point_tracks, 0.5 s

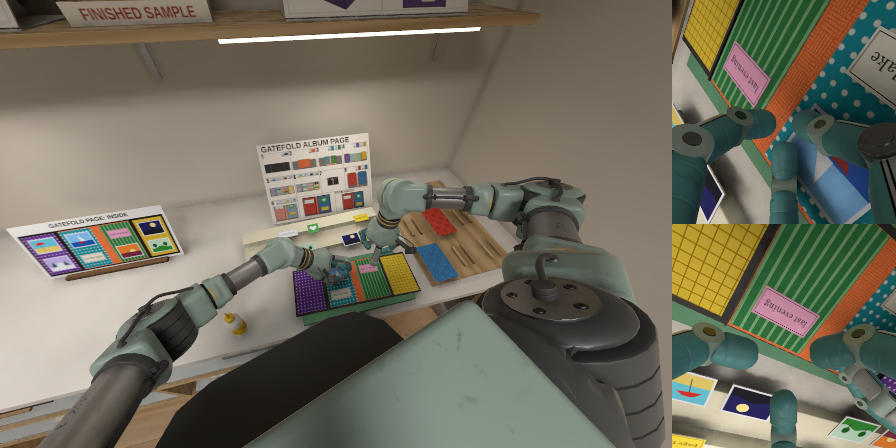R 119 93 696, -10 67 73, -97 10 -23, 36, tips 0 -26 132, 22 13 133, -23 13 133. L 28 151 730, 73 32 60, -15 94 -32, 14, tips 0 15 147, 13 -7 147, -13 -8 147. Base. Head -29 49. Camera 684, 0 -66 -75
0: (383.3, 227.7, 0.608)
1: (381.6, 251.8, 0.703)
2: (365.0, 254.3, 0.690)
3: (0.000, -0.026, 0.132)
4: (0.022, 0.013, 0.133)
5: (-0.023, 0.013, 0.133)
10: (314.8, 261.1, 0.657)
11: (343.0, 274.5, 0.724)
12: (344.4, 264.0, 0.735)
13: (0.000, 0.015, 0.147)
14: (0.013, -0.007, 0.147)
15: (-0.013, -0.008, 0.147)
base: (0.000, 0.000, 0.000)
head: (-0.498, 0.850)

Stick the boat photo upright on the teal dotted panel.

0: (383.1, 227.6, 0.609)
1: (381.5, 251.7, 0.704)
2: (364.7, 254.2, 0.691)
4: (0.023, 0.013, 0.132)
5: (-0.022, 0.013, 0.133)
10: (314.4, 261.0, 0.657)
11: (342.6, 274.4, 0.724)
12: (344.0, 263.9, 0.735)
13: (0.000, 0.016, 0.147)
14: (0.014, -0.007, 0.146)
